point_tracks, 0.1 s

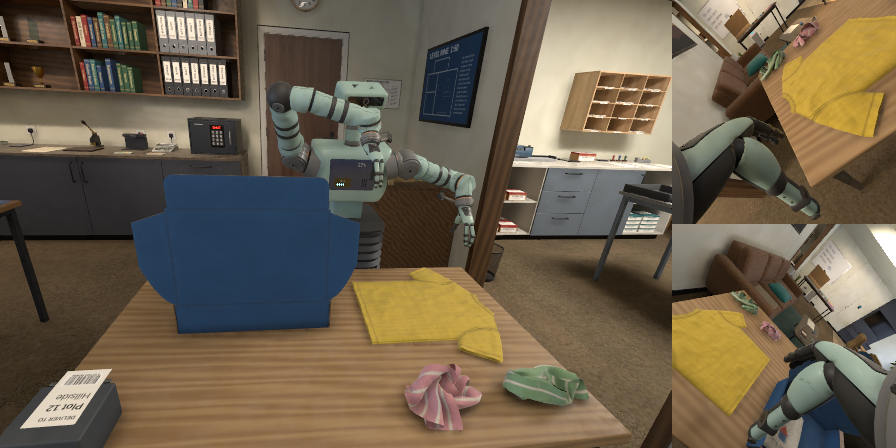R 123 -137 1016, -5 94 34, 13 35 -93, 81, tips 13 -10 103, 18 89 104, 3 90 105. L 459 50 1195, -14 90 42, -22 -44 87, 81, tips 13 10 103, 18 -89 104, 3 -90 105. Base. Camera 566, 5 -94 -35
0: (377.5, 140.9, 0.974)
1: (370.3, 176.4, 1.062)
2: (378.0, 183.5, 0.969)
3: (0.013, -0.010, 0.103)
4: (0.018, 0.089, 0.104)
5: (0.003, 0.090, 0.105)
10: (468.8, 206.8, 1.145)
11: (451.2, 230.1, 1.239)
12: (466.3, 243.1, 1.152)
13: (0.013, 0.010, 0.103)
14: (0.018, -0.089, 0.104)
15: (0.003, -0.090, 0.105)
base: (0.000, 0.000, 0.000)

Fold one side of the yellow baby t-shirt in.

0: (377.4, 141.0, 0.974)
1: (370.3, 176.5, 1.062)
2: (377.9, 183.6, 0.969)
10: (458.5, 213.5, 1.129)
11: (442.3, 237.0, 1.223)
12: (456.3, 250.4, 1.134)
